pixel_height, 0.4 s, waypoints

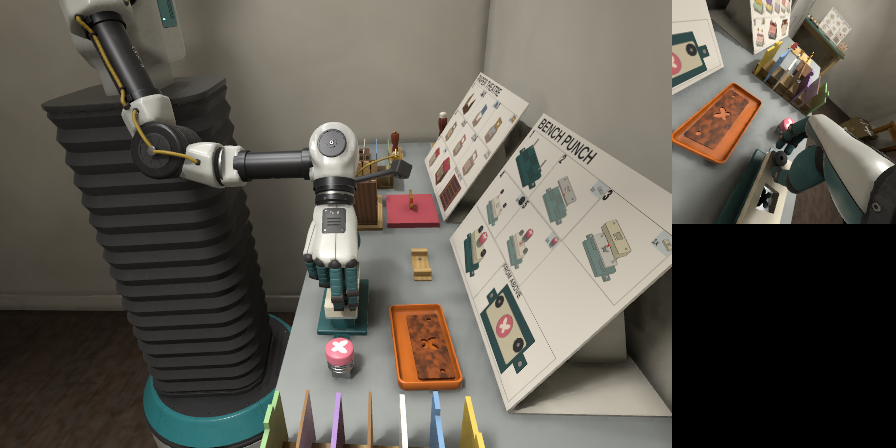R -10 391 504, 0 100 0, -8 0 -100, 25, tips 14 26 124, 24 67 126, 6 66 125, -10 43 56, -22 42 51. Base. Camera 460, -3 47 88, 100 7 0

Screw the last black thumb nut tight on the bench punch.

R345293069501397500501t500500500i500501500m501501500r500498506l501497505 B500500500
